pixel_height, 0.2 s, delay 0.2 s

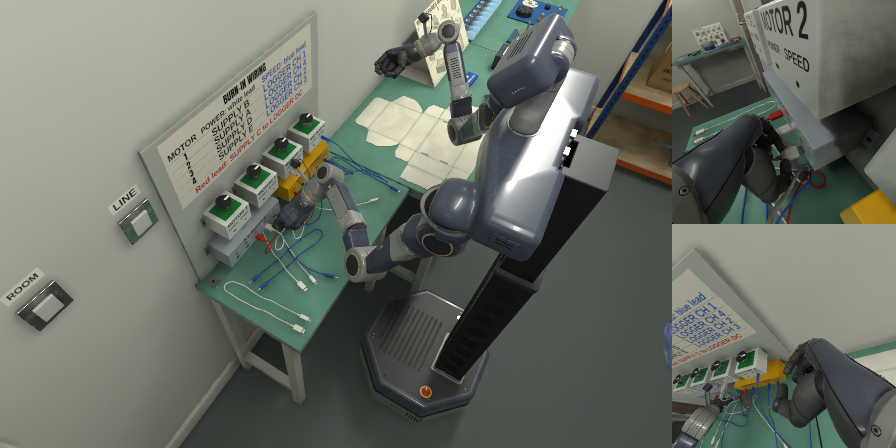R 168 844 1191, -54 48 -69, -67 26 70, 6, tips 17 32 106, 18 63 108, 6 43 74, -10 40 66, -21 39 60. L -147 1137 830, -36 91 21, 59 4 81, 5, tips 17 -33 106, 18 -60 108, 7 -45 63, -10 -43 55, -22 -42 50. Base. Camera 1216, 2 81 59, 100 -2 0

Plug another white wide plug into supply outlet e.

R381076372500500500501t500500500i500500501m500500500r500500500l500500500 L281220080500500500495t502484491i503516490m500501500r500500500l500500500 B500500500
